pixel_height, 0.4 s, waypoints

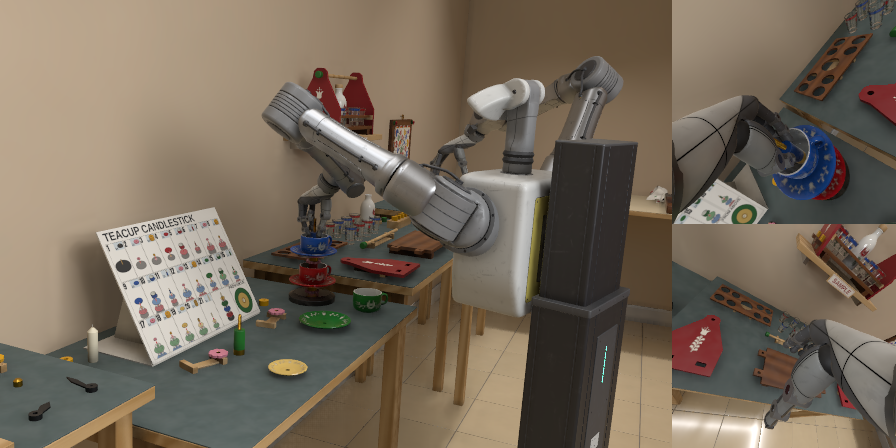R 365 238 2114, 0 100 0, -76 0 65, 104, tips 9 -10 133, 25 112 135, 7 113 135, -11 113 131. L -40 375 1854, -1 100 0, 68 0 -74, 16, tips 16 -35 134, 25 -67 135, 6 -67 135, -11 -44 69. Base. Camera 570, 1 19 98, 100 -5 0

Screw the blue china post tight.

R448178331500500500500 L314232191500520499485t504470487i498515494m500516493r500499495 B500500500
